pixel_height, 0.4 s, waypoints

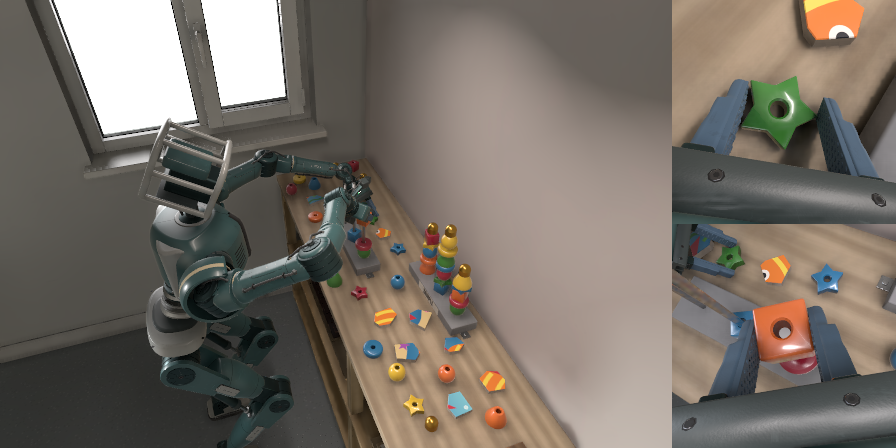R 66 949 1219, 40 72 57, 82 0 -57, 37. L 103 1145 1456, 49 72 -50, -72 0 -69, 54. Base. Camera 1166, -2 63 78, 100 3 0

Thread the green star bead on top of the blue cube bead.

R363229157500500500463 L369214034500500500487 B500500500
